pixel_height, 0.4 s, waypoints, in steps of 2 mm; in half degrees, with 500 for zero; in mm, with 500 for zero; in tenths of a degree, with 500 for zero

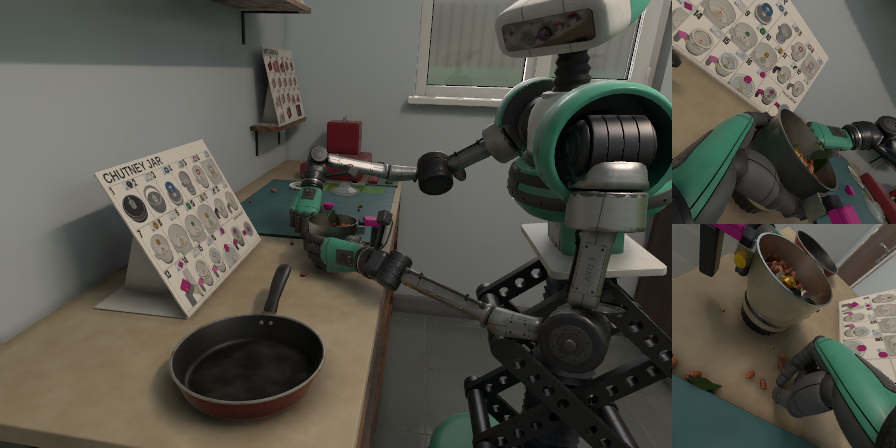R -52 426 1136, 0 100 0, -20 0 -98, 0, tips 15 38 124, 16 56 126, 6 44 74, -10 40 66, -21 39 59. L 6 373 1020, -6 9 99, 100 0 6, 96, tips 12 8 124, 21 -112 120, 3 -107 125, -13 -103 122, -28 -101 104. Base. Camera 1244, 1 32 95, 100 -3 0

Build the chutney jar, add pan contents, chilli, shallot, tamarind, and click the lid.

R311239409500501501500t500499500i500500500m500500500r500500500l500500500 L334234438500499500491t503466503i500518505m501516500r501505501l500500500 B500500500
